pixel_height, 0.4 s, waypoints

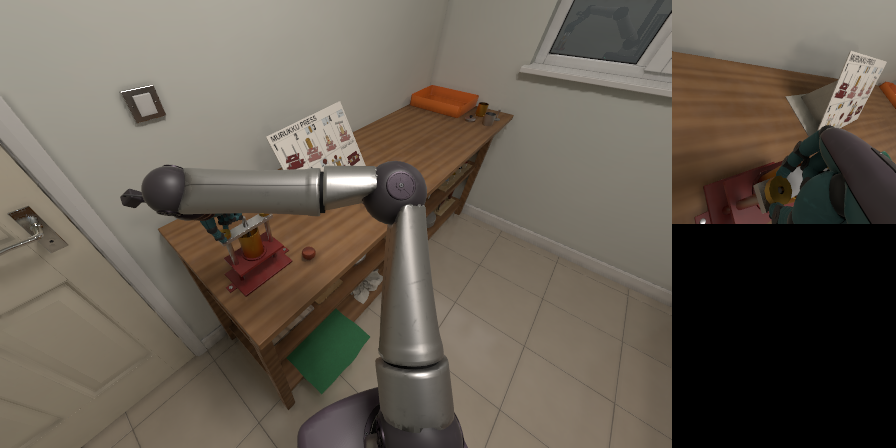R -270 454 453, 0 100 0, 2 0 100, 12, tips 11 28 124, 18 65 125, 7 45 63, -10 42 56, -22 42 51. Base. Camera 650, 0 68 73, 100 0 0

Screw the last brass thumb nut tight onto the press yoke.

R223231197500504500488t511526491i501479492m500500500r500501499l501499501 B500500500
